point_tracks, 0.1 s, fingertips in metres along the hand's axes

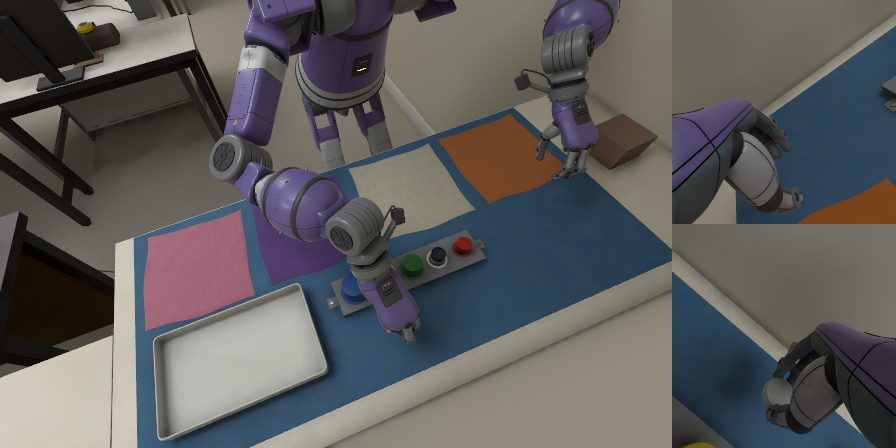R 112 174 591, 9 54 84, 50 70 -50, 28, tips 15 25 124, 25 68 125, 6 68 125, -10 41 57. L 469 -130 690, 9 55 83, -34 -77 54, 43, tips 15 -18 124, 23 -76 126, 7 -76 125, -10 -40 66. Base. Camera 674, -9 -53 -84
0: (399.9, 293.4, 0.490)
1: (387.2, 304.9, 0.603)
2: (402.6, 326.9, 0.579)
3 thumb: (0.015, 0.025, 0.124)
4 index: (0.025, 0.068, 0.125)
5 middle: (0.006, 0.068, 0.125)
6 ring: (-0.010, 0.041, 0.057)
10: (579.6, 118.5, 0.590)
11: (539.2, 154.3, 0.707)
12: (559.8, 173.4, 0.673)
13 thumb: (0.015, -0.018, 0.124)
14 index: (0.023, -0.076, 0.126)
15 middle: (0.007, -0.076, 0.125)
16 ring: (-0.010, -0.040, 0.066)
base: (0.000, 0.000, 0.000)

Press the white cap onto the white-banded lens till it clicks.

0: (409.7, 275.3, 0.482)
1: (397.4, 293.7, 0.591)
2: (408.6, 308.5, 0.574)
3 thumb: (0.019, 0.059, 0.110)
4 index: (0.022, 0.049, 0.119)
5 middle: (0.005, 0.051, 0.118)
6 ring: (-0.010, 0.042, 0.057)
10: (579.6, 118.5, 0.590)
11: (539.2, 154.2, 0.707)
12: (559.8, 173.4, 0.673)
